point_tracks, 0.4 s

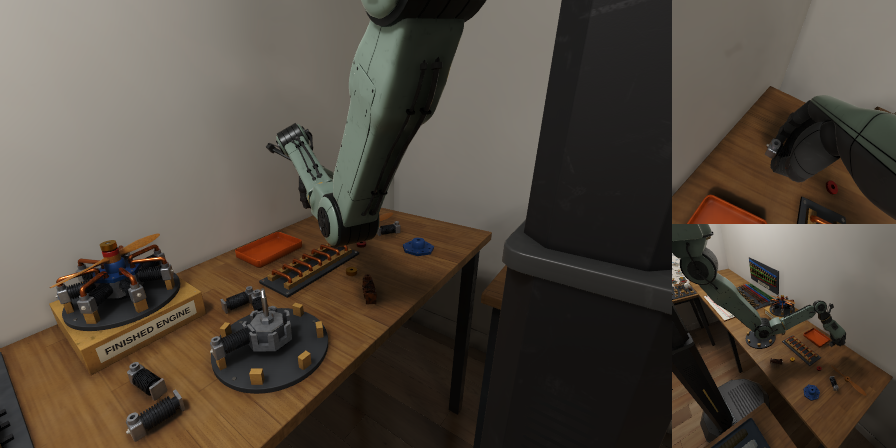R -77 -73 1123, -14 83 54, 65 -33 68, 22, tips 20 34 149, 30 74 149, 8 76 150, -14 51 68. Base. Camera 475, -5 -92 -38
0: (315.0, 165.5, 1.059)
1: (306.1, 201.9, 1.109)
2: (315.3, 198.2, 1.137)
3: (0.020, 0.034, 0.149)
4: (0.030, 0.074, 0.149)
5: (0.008, 0.076, 0.150)
6: (-0.014, 0.051, 0.068)
base: (0.000, 0.000, 0.000)

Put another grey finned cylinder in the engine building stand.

0: (301.8, 176.0, 0.953)
1: (294.0, 215.5, 1.004)
2: (300.2, 212.5, 1.025)
3: (0.022, 0.060, 0.141)
4: (0.029, 0.063, 0.146)
5: (0.007, 0.063, 0.145)
6: (-0.014, 0.052, 0.067)
